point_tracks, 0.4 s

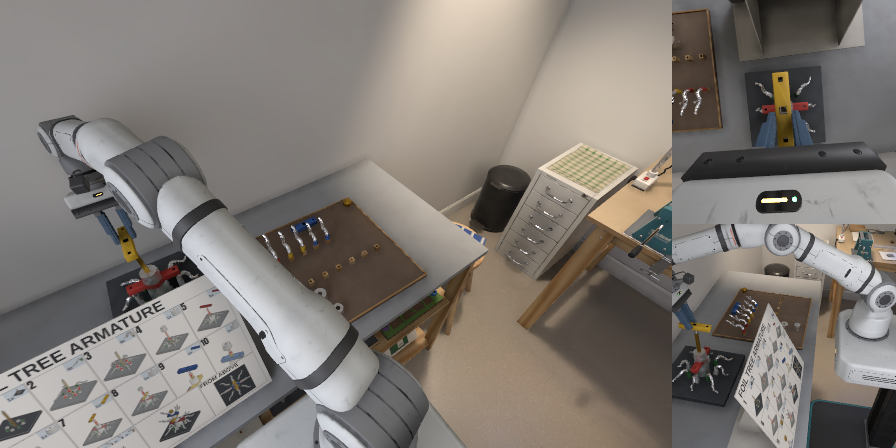R -476 26 727, 20 87 45, -84 39 -38, 21. Base. Camera 781, 0 -69 -72
0: (94.6, 185.3, 0.673)
1: (133.1, 231.0, 0.735)
2: (113.0, 238.5, 0.719)
base: (0.000, 0.000, 0.000)

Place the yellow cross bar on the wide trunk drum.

0: (96.8, 188.8, 0.680)
1: (133.4, 234.3, 0.741)
2: (116.3, 240.7, 0.727)
